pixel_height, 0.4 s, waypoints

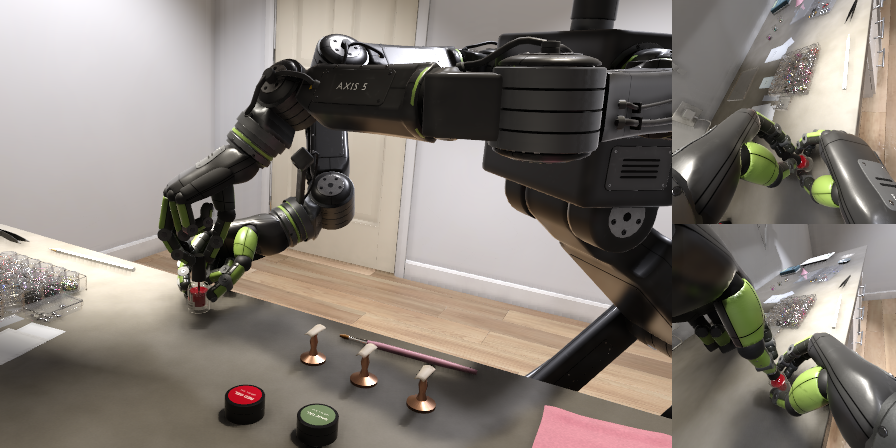R -154 287 688, -30 56 -77, -94 -5 33, 20, tips 16 28 124, 24 63 126, 6 62 125, -10 43 56, -22 42 51. L -154 239 683, 0 100 -2, 97 1 24, 7, tips 16 -35 124, 23 -56 125, 6 -58 125, -10 -40 59, -21 -39 53. Camera 314, 2 27 96, 100 -6 0

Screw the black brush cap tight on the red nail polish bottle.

R200288025500500500485t500515496i498491497m499493498r500500500l500500500 L198255071501580499493t500484494i498508497m500509496r499498498l500499499
